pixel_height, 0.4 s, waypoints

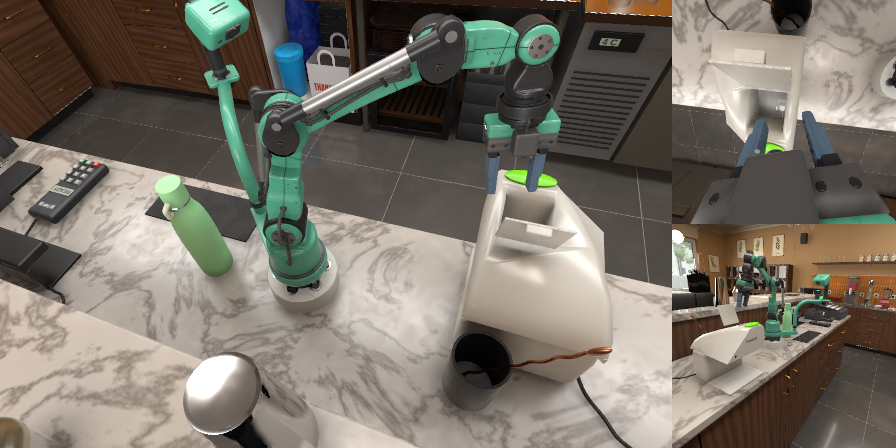R 194 388 362, 6 98 -19, -99 8 9, 40. Camera 700, -8 78 62, 99 10 0

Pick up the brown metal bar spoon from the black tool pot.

R502200339495449501501
